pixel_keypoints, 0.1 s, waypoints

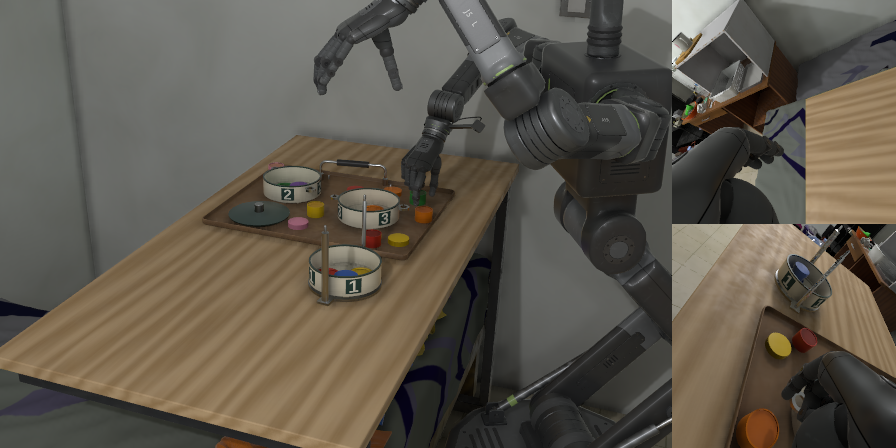R 211 -67 2027, 0 91 41, -60 32 -73, 37, tips 15 11 125, 15 82 126, 7 43 74, -10 40 66, -21 40 59. L 37 -218 1318, -1 91 41, 100 -3 8, 96, tips 15 12 123, 21 -106 124, 4 -106 125, -13 -107 122, -28 -104 102. Base. Camera 832, 1 -91 -41

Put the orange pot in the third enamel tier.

R589399504593463505579475503t500499500i500501500m500500500r500500500l500500500 L523173500558289500484291500 B500500500
